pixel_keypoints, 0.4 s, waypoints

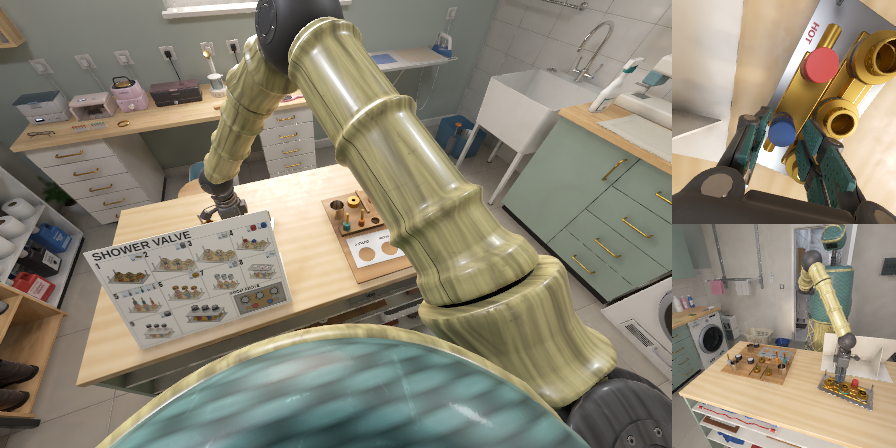R -329 24 879, 1 64 77, -28 -74 61, 43. Base. Head -16 50. Camera 1615, 0 -64 -77

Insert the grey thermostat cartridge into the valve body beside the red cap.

R400463480411513477410489486 B500500500
